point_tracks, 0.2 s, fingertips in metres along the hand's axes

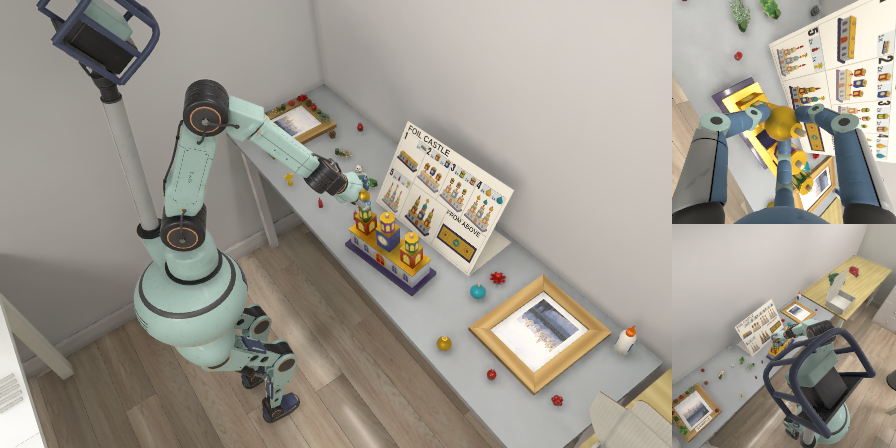R 79 -88 1704, 47 16 87, 88 -11 -45, 36, tips 0 -26 146, 19 11 146, -25 15 146. Base. Camera 1474, -10 -65 -75
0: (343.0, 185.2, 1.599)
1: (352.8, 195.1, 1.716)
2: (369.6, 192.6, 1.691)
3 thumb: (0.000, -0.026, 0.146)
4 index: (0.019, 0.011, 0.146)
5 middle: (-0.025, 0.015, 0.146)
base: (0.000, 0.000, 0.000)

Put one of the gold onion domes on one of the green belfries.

0: (343.0, 185.2, 1.600)
1: (355.0, 194.8, 1.713)
2: (367.2, 192.9, 1.695)
3 thumb: (0.000, -0.016, 0.143)
4 index: (0.008, 0.005, 0.142)
5 middle: (-0.012, 0.007, 0.141)
